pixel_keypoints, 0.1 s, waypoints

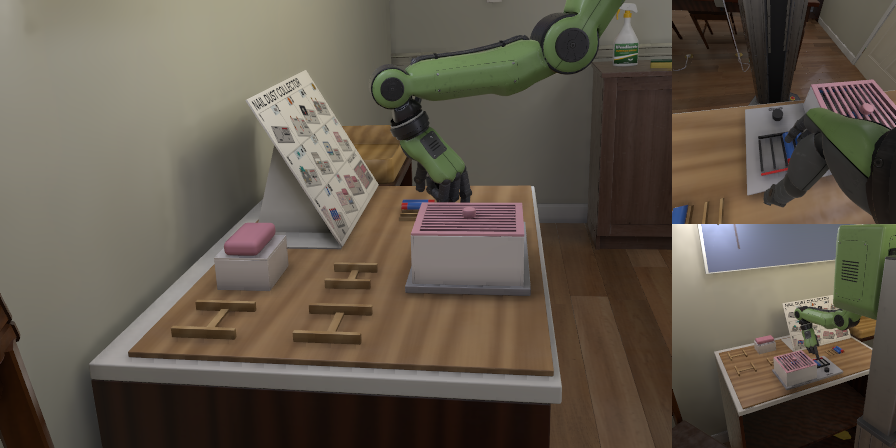R 184 -46 1361, 5 70 72, 72 47 -51, 53, tips 15 0 125, 15 93 125, 6 44 74, -10 41 66. Base. Camera 1238, -6 -95 -30

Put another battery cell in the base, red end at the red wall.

R606380502587437506617473503t500499500i500500500m500500500r500500500 B500500499
